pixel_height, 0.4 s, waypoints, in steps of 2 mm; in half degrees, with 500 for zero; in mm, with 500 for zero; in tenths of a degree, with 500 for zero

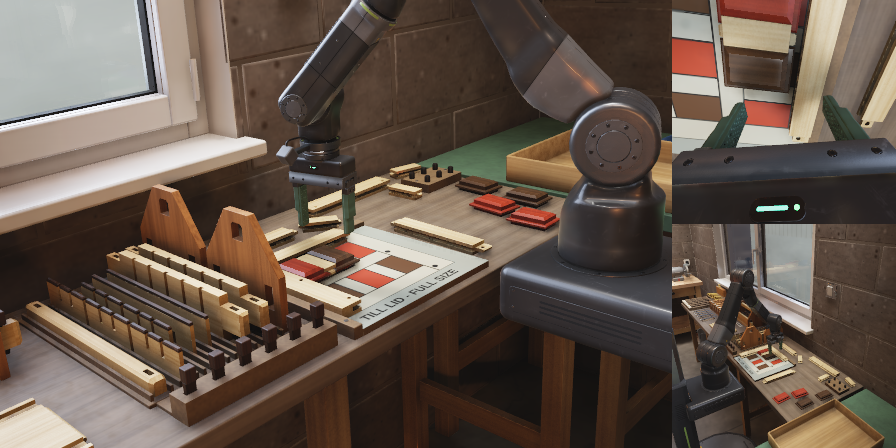R -46 484 1320, 0 100 0, -84 0 54, 85. Base. Camera 1359, -2 35 94, 100 6 0

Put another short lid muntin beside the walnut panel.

R320203437500448500500
